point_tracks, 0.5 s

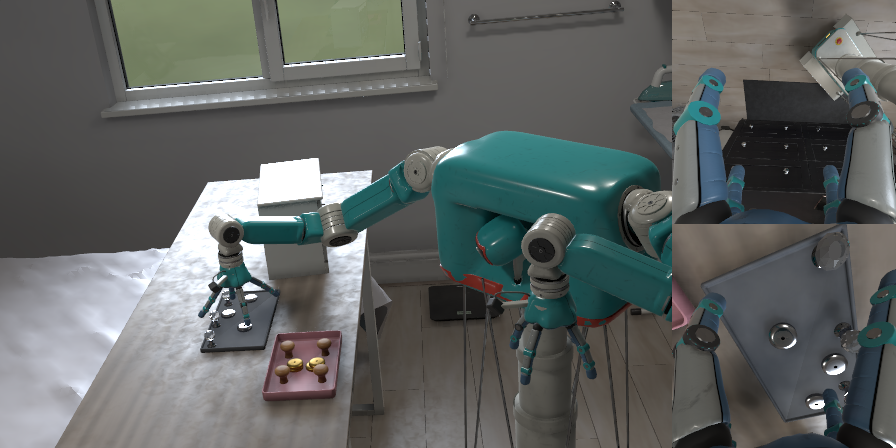R -239 208 2030, 10 91 41, -36 -35 87, 126, tips 0 -72 123, 95 0 110, 0 72 123, -96 0 108. L 355 220 1351, 12 91 40, -68 -21 70, 126, tips 0 73 123, 73 0 123, 0 -73 123, -73 0 123. Base. Camera 1065, -11 -91 -41
0: (231.1, 264.2, 1.981)
1: (246.4, 320.5, 1.967)
2: (231.3, 294.5, 2.093)
3: (0.000, -0.072, 0.123)
4: (0.095, 0.000, 0.110)
5: (0.000, 0.072, 0.123)
6: (-0.096, 0.000, 0.108)
10: (549.0, 292.6, 1.303)
11: (513.5, 342.2, 1.402)
12: (590.3, 371.4, 1.299)
13: (0.000, 0.073, 0.123)
14: (0.073, 0.000, 0.123)
15: (0.000, -0.073, 0.123)
16: (-0.073, 0.000, 0.123)
base: (0.000, 0.000, 0.000)

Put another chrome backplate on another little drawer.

0: (231.1, 264.2, 1.981)
1: (245.6, 319.0, 1.974)
2: (232.2, 295.9, 2.087)
3: (0.000, -0.063, 0.124)
4: (0.096, 0.000, 0.109)
5: (0.000, 0.063, 0.124)
6: (-0.095, 0.000, 0.109)
10: (549.0, 292.6, 1.303)
11: (513.6, 342.2, 1.402)
12: (590.3, 371.4, 1.300)
